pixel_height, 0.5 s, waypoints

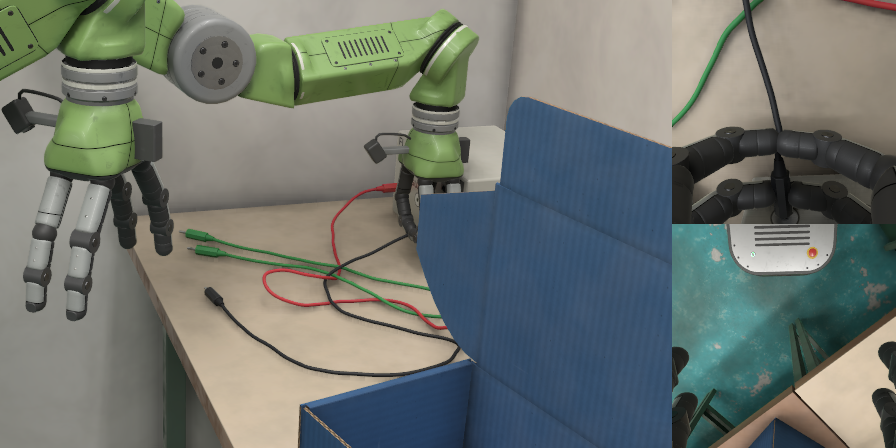R -178 384 879, 0 100 0, 33 0 94, 126, tips 18 -74 147, 18 74 147, -18 74 147, -18 -74 147. L 144 533 1366, 0 100 0, -29 0 96, 0, tips 18 2 129, 18 -10 131, -18 -12 129, -18 10 129. Base. Camera 571, 2 36 93, 100 -5 0

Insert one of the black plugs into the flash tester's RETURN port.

R102266187 L434232042500500499500t500482485i500528476m500528480r500474481 B500500500
